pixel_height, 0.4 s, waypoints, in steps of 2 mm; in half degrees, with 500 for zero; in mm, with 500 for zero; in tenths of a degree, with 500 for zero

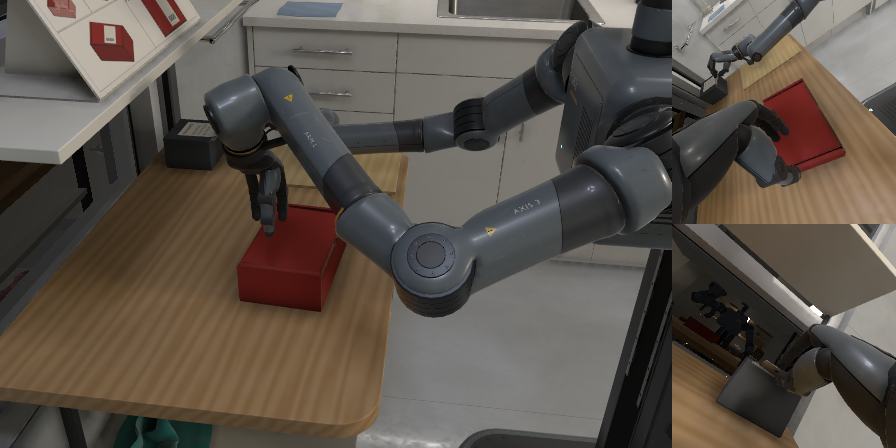R -245 622 1481, -86 50 11, -50 -86 6, 0, tips 16 42 123, 24 54 124, 6 55 124, -13 54 121. L -96 554 949, 8 97 -21, -7 -20 -98, 51, tips 17 -13 124, 27 -81 125, 6 -81 125, -16 -81 121. Base. Camera 1487, 0 51 86, 100 -1 0

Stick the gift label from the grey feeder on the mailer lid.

R226114449500500500500t502516494i499490496m500495497r500496498 L272218467500500500501t500500500i500500500m500500500r500500500 B500500500
